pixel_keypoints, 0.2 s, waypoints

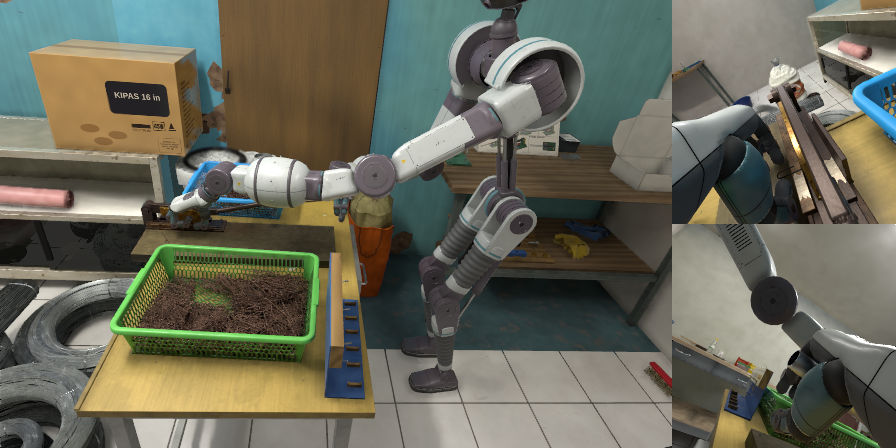R 19 -36 1382, -4 90 -42, -3 -43 -90, 24, tips 21 35 153, 29 78 154, 6 81 154. L -475 16 1363, -14 77 62, 99 6 14, 12, tips 24 -35 133, 26 -81 136, 9 -54 93. Base. Camera 816, 8 -85 -53

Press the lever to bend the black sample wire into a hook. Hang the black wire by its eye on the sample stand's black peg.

R506448512505496503505489513t500500500i500485497m500500500 L350461499359506500346505499t500500500i500501500m500500499 B500500500
